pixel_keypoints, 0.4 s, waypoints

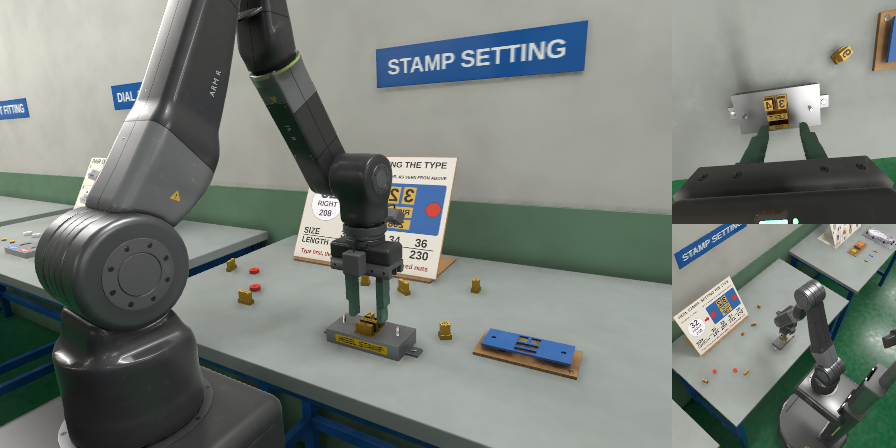R 53 145 742, 5 97 24, 81 10 -58, 43. Base. Camera 392, -5 -97 -24

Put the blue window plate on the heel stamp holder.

R574508475555599512597631438 B500500500
